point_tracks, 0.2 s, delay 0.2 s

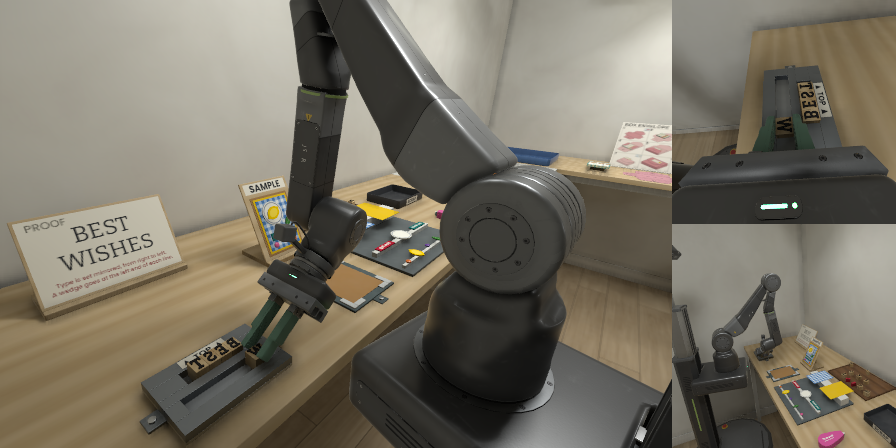R -111 175 489, -53 78 -35, -77 -26 58, 24. Base. Camera 380, 4 -93 -37
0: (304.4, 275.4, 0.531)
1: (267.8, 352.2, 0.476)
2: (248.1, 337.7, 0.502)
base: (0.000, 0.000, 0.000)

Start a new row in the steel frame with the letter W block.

0: (305.7, 276.0, 0.533)
1: (272.7, 355.0, 0.474)
2: (246.3, 335.6, 0.508)
